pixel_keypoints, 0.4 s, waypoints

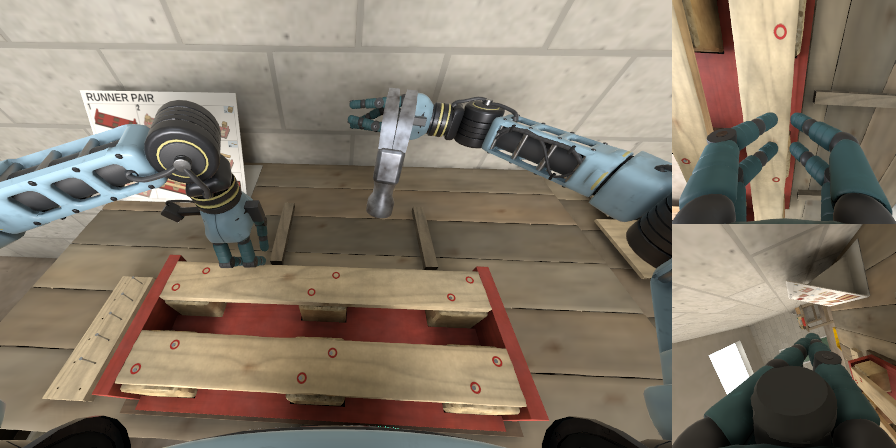R 51 -228 488, -97 -19 16, -8 84 53, 0, tips 19 22 128, 19 31 141, -19 15 141, -19 -12 140. L -151 51 435, 5 63 77, 0 -77 63, 12, tips 19 14 131, 19 -14 131, -19 -14 131, -19 14 131. Base. Head 0 50. Camera 506, 0 -63 -77

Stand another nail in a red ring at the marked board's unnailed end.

R585340497525322501524338499t500533463i500440480m500490498r500501500 L389472499417532496414550504t500500500i500500500m500500500r500500500 B499611492 E500500
